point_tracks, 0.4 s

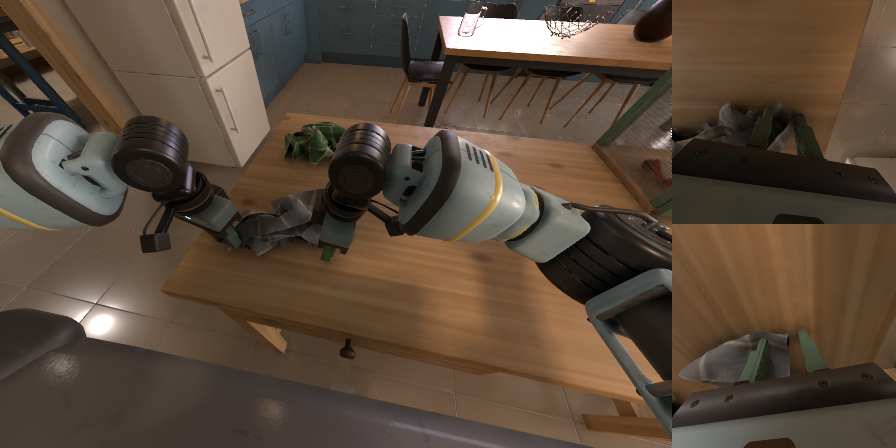R -13 42 443, -21 57 79, -17 78 -61, 40. L -220 30 452, 3 56 83, -91 -32 25, 30. Base. Head 10 52. Camera 1190, 0 -62 -79
0: (342.9, 205.7, 0.348)
1: (331.2, 231.8, 0.461)
2: (325.3, 257.3, 0.425)
10: (193.0, 199.7, 0.352)
11: (216.4, 233.8, 0.458)
12: (236.0, 242.2, 0.445)
base: (0.000, 0.000, 0.000)
head: (0.175, 0.909)

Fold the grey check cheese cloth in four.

0: (342.9, 206.5, 0.349)
1: (331.1, 232.9, 0.462)
2: (325.5, 257.1, 0.427)
10: (193.1, 199.5, 0.352)
11: (216.4, 233.7, 0.458)
12: (236.0, 242.1, 0.446)
